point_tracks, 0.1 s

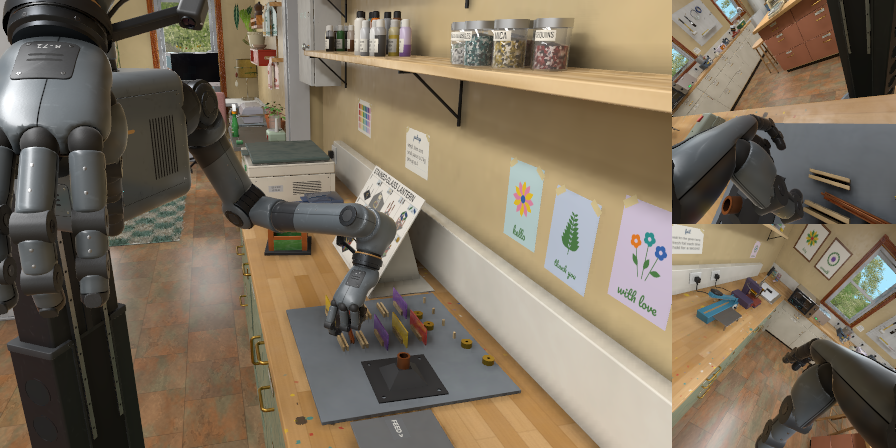R -160 16 357, -1 94 33, 19 32 -93, 96, tips 17 -13 122, 29 106 123, 6 107 125, -18 107 121. L 29 223 1156, 8 91 40, 53 -38 76, 35, tips 17 -8 119, 27 -75 110, 6 -44 75, -13 -40 66. Base. Camera 660, 0 -95 -32
0: (64.1, 57.5, 0.318)
1: (110.2, 219.5, 0.411)
2: (69.5, 284.8, 0.303)
3: (0.017, -0.013, 0.122)
4: (0.029, 0.106, 0.123)
5: (0.006, 0.107, 0.125)
6: (-0.018, 0.107, 0.121)
10: (344.7, 278.3, 1.108)
11: (355.0, 320.5, 1.177)
12: (341.7, 334.1, 1.135)
13: (0.017, -0.008, 0.119)
14: (0.027, -0.075, 0.110)
15: (0.006, -0.044, 0.075)
16: (-0.013, -0.040, 0.066)
base: (0.000, 0.000, 0.000)

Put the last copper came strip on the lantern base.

0: (63.8, 56.8, 0.318)
1: (109.9, 218.8, 0.411)
2: (69.2, 283.8, 0.304)
10: (341.5, 280.5, 1.127)
11: (351.3, 326.3, 1.182)
12: (336.6, 333.7, 1.158)
13: (0.017, -0.018, 0.107)
14: (0.026, -0.065, 0.109)
